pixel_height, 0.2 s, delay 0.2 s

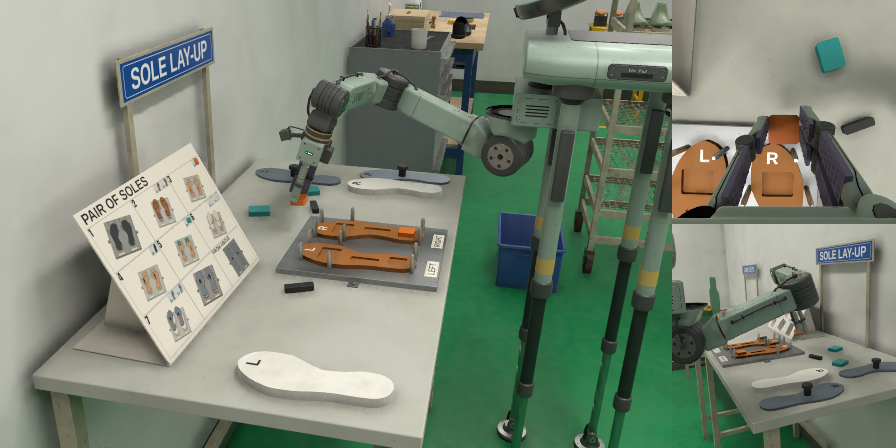R -85 605 1569, -31 95 8, 18 -2 98, 37. Base. Camera 712, 1 40 92, 100 -1 0

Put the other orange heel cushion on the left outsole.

R322197112499451493490 B500500500
